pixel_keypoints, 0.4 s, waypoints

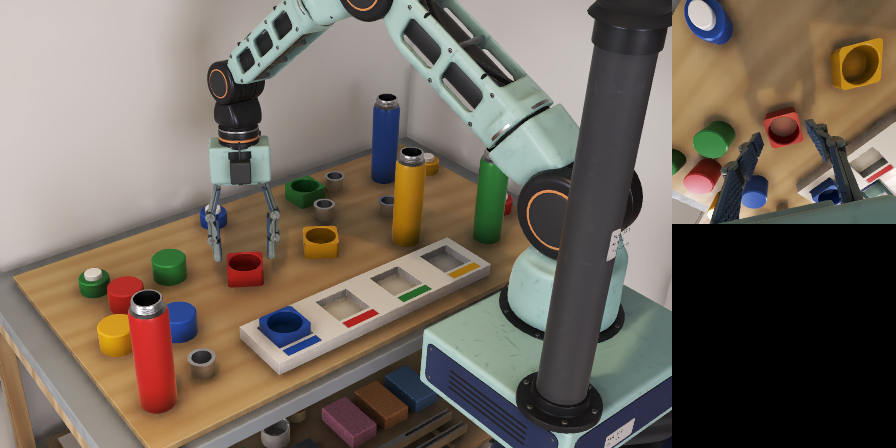R -151 37 1471, 0 92 39, 99 -5 10, 75. Base. Camera 864, 1 -86 -52

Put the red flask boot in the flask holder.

R405447505379550504436545504 B500500500
